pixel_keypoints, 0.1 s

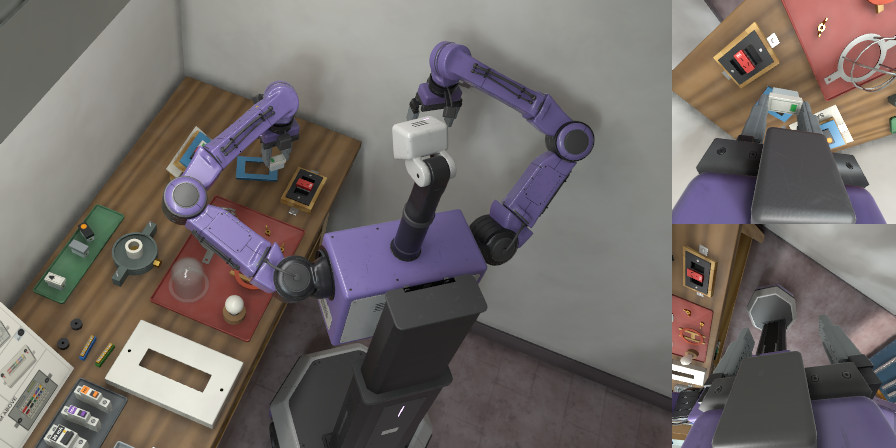R 232 -251 1798, -12 56 82, 95 -17 26, 94. L -155 -173 1862, -13 56 82, -88 31 -35, 43. Base. Camera 1632, 12 -56 -82

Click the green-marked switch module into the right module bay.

R603297500 L465344517451389521471391512
